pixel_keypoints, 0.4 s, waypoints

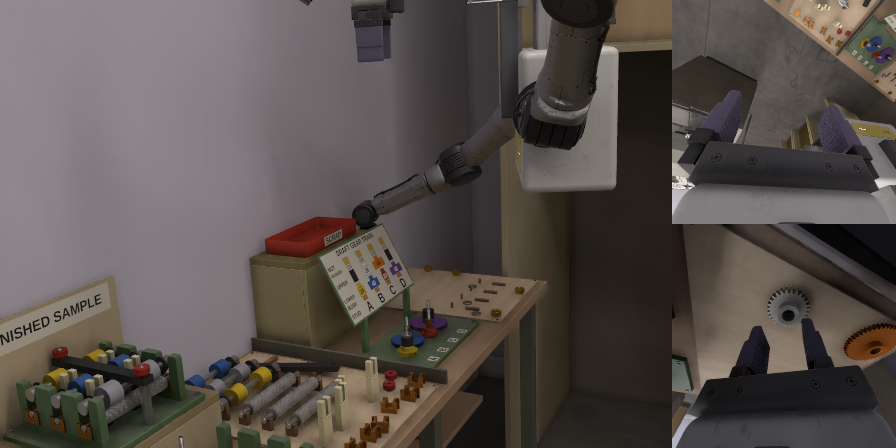R 103 137 2352, 7 97 22, -9 -22 97, 42. L 60 -266 1196, 7 97 23, 17 -24 95, 94. Base. Camera 756, -7 -97 -23

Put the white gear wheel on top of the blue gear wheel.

R528515503532575503529566503 L533132500542242500533245500 B500500500
